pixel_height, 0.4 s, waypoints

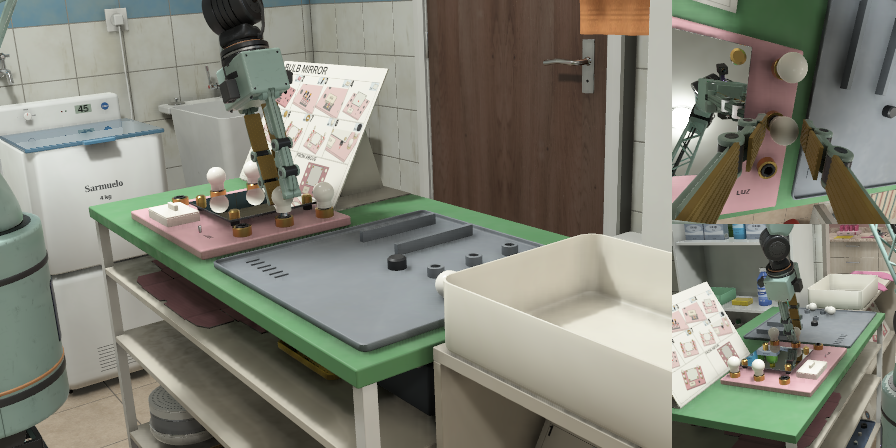R -121 342 1461, 20 94 -29, 52 -35 -78, 50. Base. Camera 430, -2 27 96, 100 7 0

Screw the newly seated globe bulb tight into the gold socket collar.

R281188087526548503500 B500500500
